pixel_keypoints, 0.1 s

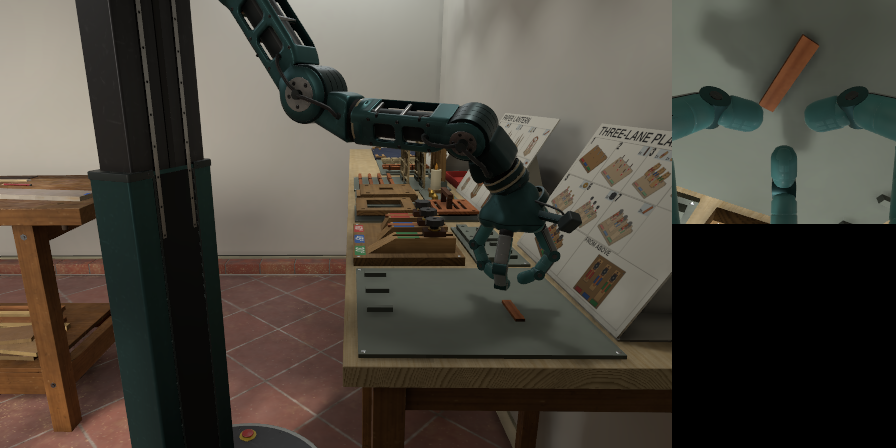R 262 92 716, 1 96 27, -100 1 1, 31, tips 0 -24 136, 21 12 136, -21 12 137. Base. Camera 321, -1 -96 -26

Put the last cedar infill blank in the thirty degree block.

R676481498688593496652594498t500501500i500500500m500500500
